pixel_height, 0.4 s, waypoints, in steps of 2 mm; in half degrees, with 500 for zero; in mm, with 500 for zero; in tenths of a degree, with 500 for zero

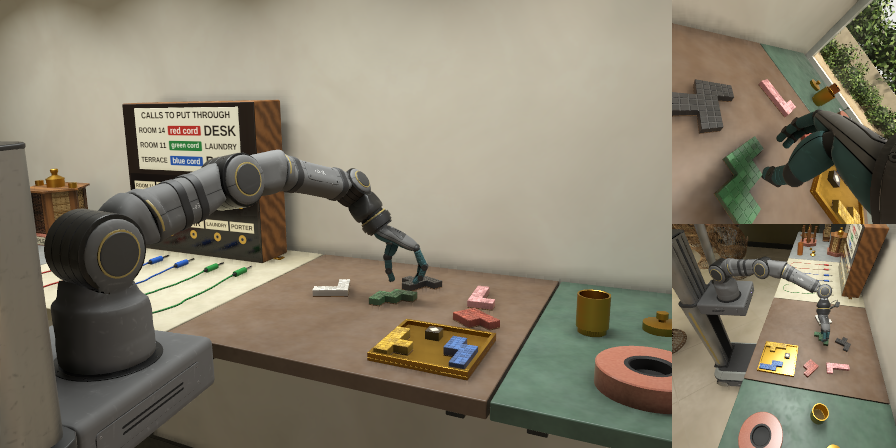R 131 385 1235, 0 100 0, 95 0 -30, 38, tips 13 14 104, 20 64 105, 5 64 105. Base. Camera 1302, -1 21 98, 100 3 0

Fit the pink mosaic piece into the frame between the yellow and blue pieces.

R404277458500500500499t500500500i500500500m500500500 B575444440
